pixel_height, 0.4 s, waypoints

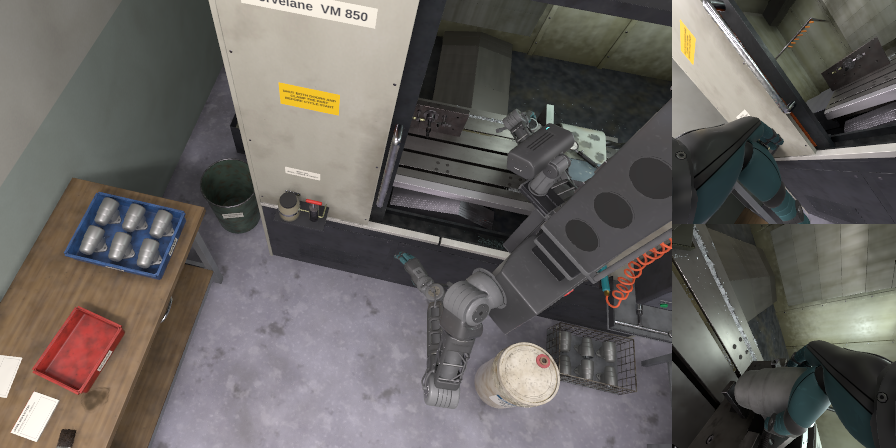R 941 1650 1303, 65 74 -14, 22 -1 98, 57, tips 17 11 125, 22 84 125, 4 83 126, -13 82 122. L 357 1725 657, -20 91 37, 42 42 -80, 96, tips 15 12 123, 21 -106 124, 4 -106 125, -13 -107 122. Base. Camera 1877, 3 90 44, 100 -4 0

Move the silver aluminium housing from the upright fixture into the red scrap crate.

R528127236500500500485t499537491i499478497m500487497r500495499 L407266152i500500500m500500500 B500500500
